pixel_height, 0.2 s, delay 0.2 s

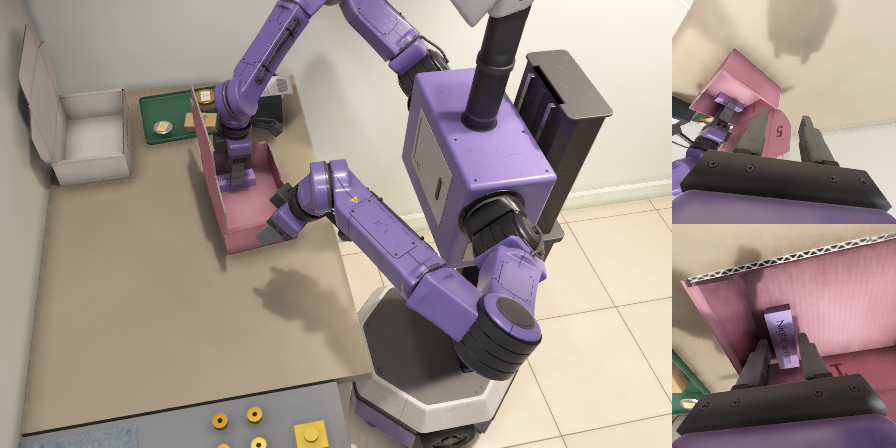R -196 1006 989, -11 99 -4, 33 0 -94, 40. L -83 865 713, -48 83 27, -50 -1 -86, 44. Base. Camera 1047, 3 77 64, 100 -4 0

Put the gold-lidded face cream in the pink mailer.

R225134120500500500508 L272227183 B500500500
